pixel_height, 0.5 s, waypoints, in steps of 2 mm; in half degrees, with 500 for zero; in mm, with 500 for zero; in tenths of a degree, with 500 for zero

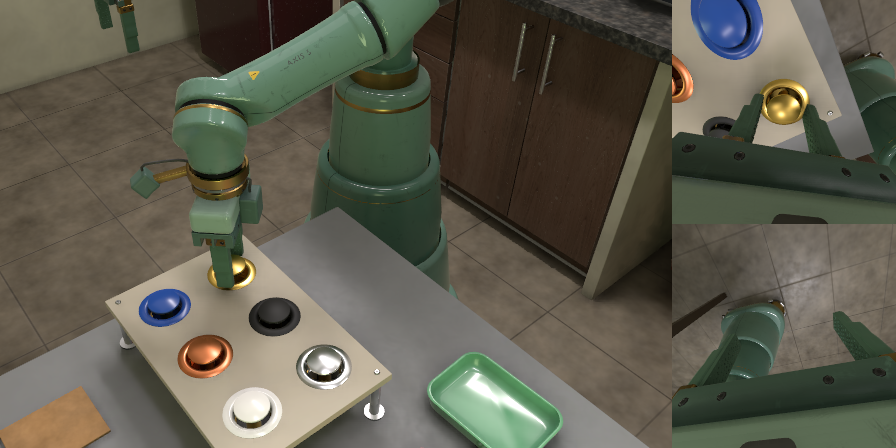R -384 519 1144, 0 100 0, -59 0 81, 110. L -130 587 622, 0 100 -1, 9 1 100, 48. Base. Camera 1481, 0 64 77, 100 -1 0

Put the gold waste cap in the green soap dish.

R118032481 L230262447500626499500 B500500500
